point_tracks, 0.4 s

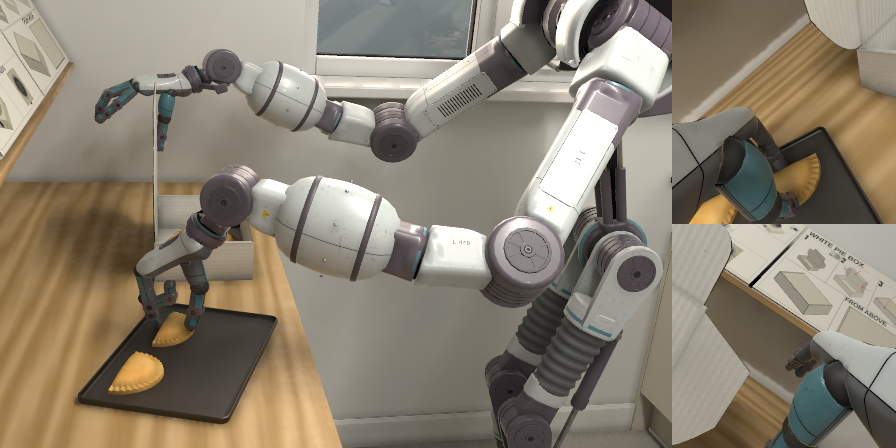R -459 -211 1812, -50 85 14, -80 -40 -44, 119, tips 21 -14 152, 30 130 154, 6 130 154. L -268 157 1329, 2 94 34, 100 0 -6, 19, tips 21 -30 153, 23 -83 154, 9 -55 79. Base. Camera 1507, 6 -94 -34
0: (155.3, 82.0, 1.796)
1: (158.0, 142.8, 1.843)
2: (101.3, 114.8, 1.781)
3: (0.021, -0.014, 0.152)
4: (0.030, 0.130, 0.154)
5: (0.006, 0.130, 0.154)
10: (165.5, 250.6, 1.288)
11: (183.8, 318.5, 1.327)
12: (160.7, 318.2, 1.330)
13: (0.021, -0.030, 0.153)
14: (0.023, -0.083, 0.154)
15: (0.009, -0.055, 0.079)
base: (0.000, 0.000, 0.000)

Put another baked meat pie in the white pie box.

0: (155.3, 82.1, 1.796)
1: (157.9, 142.9, 1.843)
2: (101.2, 114.9, 1.781)
5: (0.006, 0.130, 0.155)
10: (165.4, 247.5, 1.286)
11: (179.3, 315.4, 1.326)
12: (165.5, 315.3, 1.328)
13: (0.022, -0.039, 0.152)
14: (0.024, -0.076, 0.153)
15: (0.009, -0.056, 0.079)
